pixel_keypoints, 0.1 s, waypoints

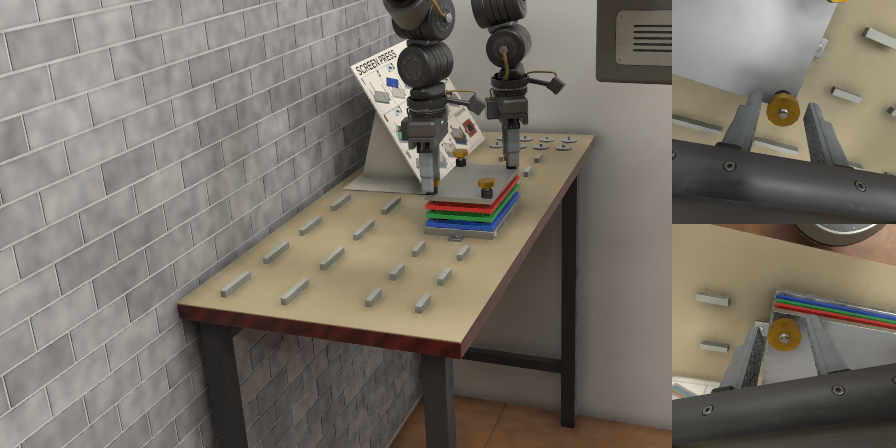R 331 -129 1628, 9 93 35, -2 35 -94, 42. L 169 -77 1527, 8 93 35, -32 36 -88, 42. Base. Camera 569, -9 -93 -35

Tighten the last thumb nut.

R671303500670390500675403500 L590336500589442500597426500 B500500500
